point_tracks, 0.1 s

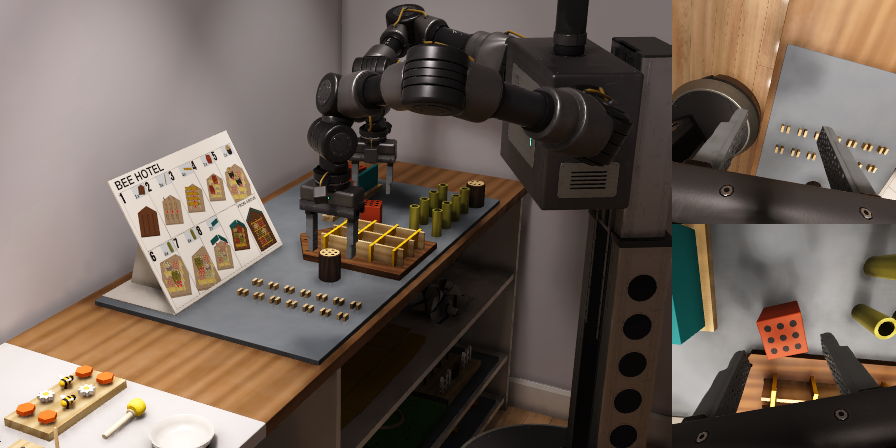R 89 -90 2464, -1 93 37, 99 7 -15, 69. L -8 44 1856, -1 93 36, -89 -17 42, 68. Base. Camera 1681, 0 -93 -36
0: (372.4, 139.7, 2.420)
1: (353.2, 185.4, 2.471)
2: (389.2, 187.8, 2.457)
10: (331.2, 185.4, 1.813)
11: (309.9, 242.3, 1.875)
12: (352.3, 250.9, 1.838)
base: (0.000, 0.000, 0.000)

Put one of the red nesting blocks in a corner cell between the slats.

0: (372.1, 148.8, 2.429)
1: (353.1, 194.1, 2.480)
2: (388.9, 196.5, 2.467)
10: (331.0, 185.5, 1.813)
11: (309.8, 242.5, 1.875)
12: (352.2, 251.0, 1.838)
